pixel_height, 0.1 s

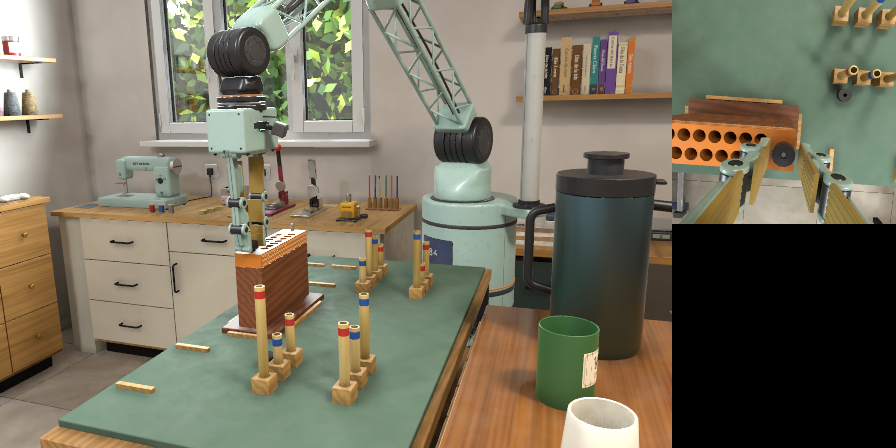R -171 248 1094, 0 100 0, -41 0 -91, 38. Base. Camera 453, -1 20 98, 100 3 0

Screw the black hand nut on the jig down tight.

R249235206500500500480 B500500500
